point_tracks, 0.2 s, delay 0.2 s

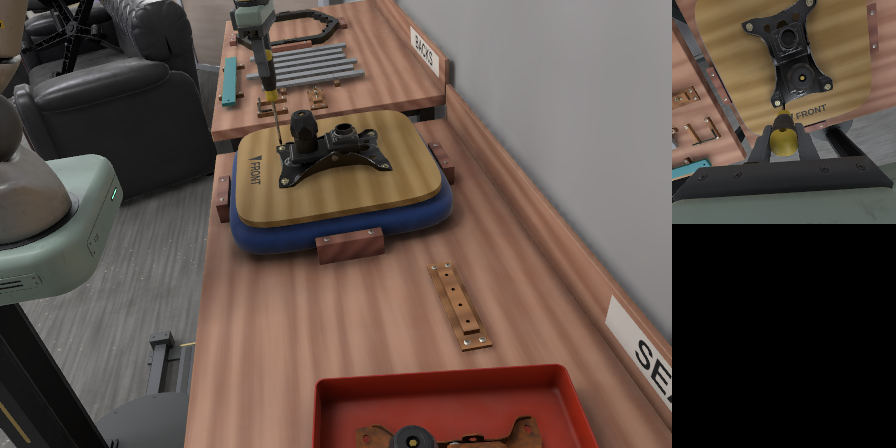R -138 -310 1065, 11 81 58, -11 59 -80, 31. Base. Camera 624, -11 -81 -58
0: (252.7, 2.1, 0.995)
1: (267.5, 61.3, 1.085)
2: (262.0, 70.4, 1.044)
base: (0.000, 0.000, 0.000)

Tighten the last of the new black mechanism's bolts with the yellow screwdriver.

0: (251.8, 10.4, 0.920)
1: (262.4, 74.9, 1.005)
2: (267.9, 81.7, 0.973)
